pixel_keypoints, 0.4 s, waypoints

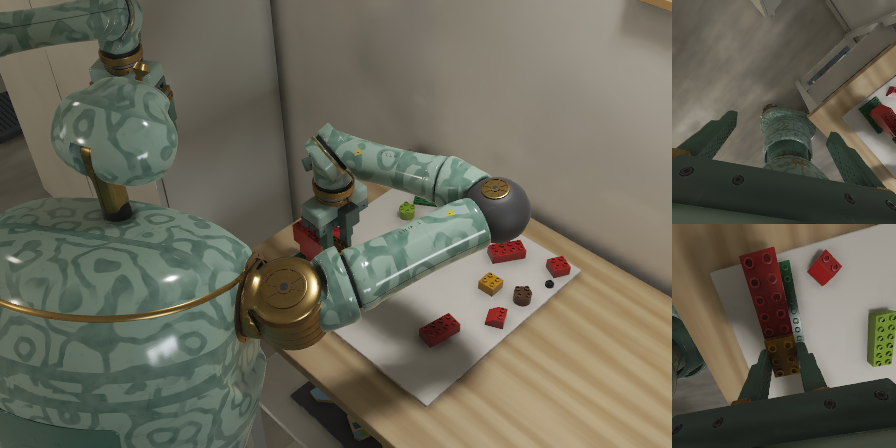R 2 40 1391, 4 74 67, 74 -48 48, 30. L -341 -171 1376, 4 74 67, 97 14 -21, 110. Base. Camera 1822, -4 -74 -67

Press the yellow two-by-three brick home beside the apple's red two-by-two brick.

R497460503496541509505533498 L289262500 B500500500
